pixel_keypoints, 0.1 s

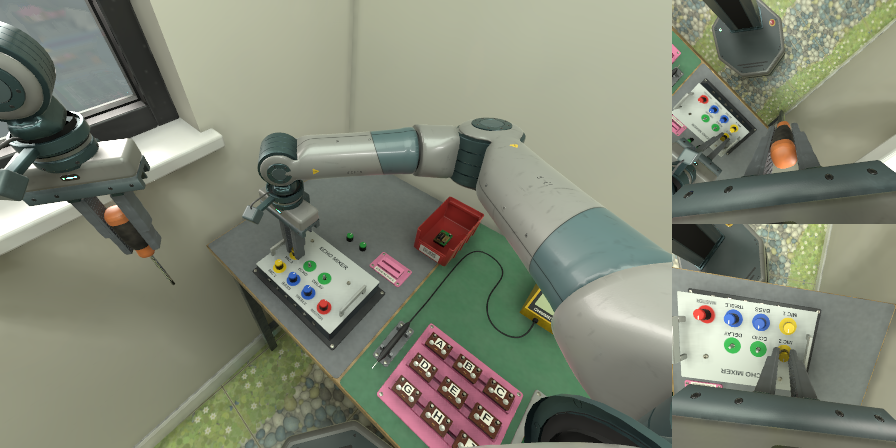R -95 61 700, 0 66 75, -73 -52 45, 18. L -308 28 470, 0 65 76, -97 18 -15, 29. Base. Head -12 49. Camera 629, 0 -66 -75

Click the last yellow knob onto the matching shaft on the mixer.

R454491513462545518457538506 L258440500298526504311523495 B500500500 E500500
